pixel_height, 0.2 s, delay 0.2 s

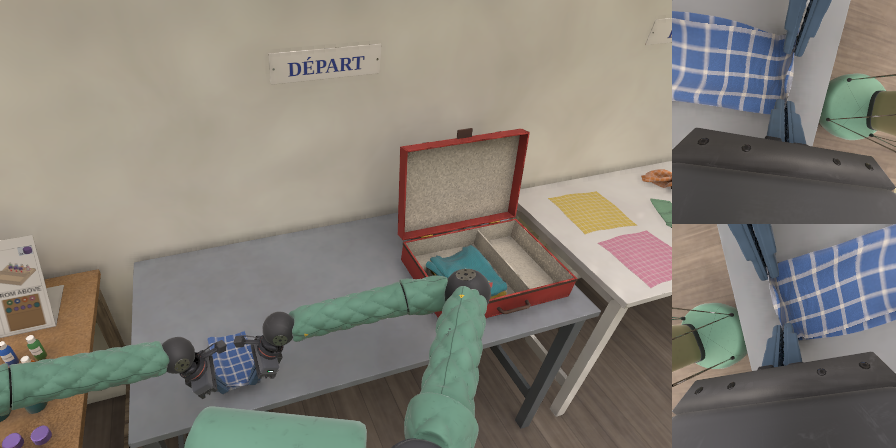R -218 1158 751, -40 91 -13, -32 0 95, 3. L -298 1156 721, 40 91 14, 32 0 -95, 2. Base. Camera 1192, 1 62 78, 100 -1 0

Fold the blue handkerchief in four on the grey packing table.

R249366063491498497497 L219374065491502497498 B500500500
